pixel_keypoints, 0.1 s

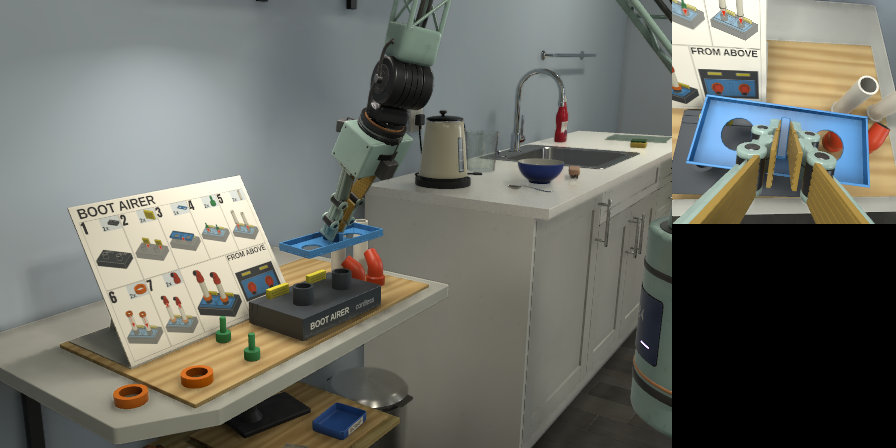R -3 7 1386, -35 75 56, 70 -18 69, 10. Base. Camera 518, 0 -97 -24

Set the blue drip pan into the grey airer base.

R515460478488532478495528476 B500500500
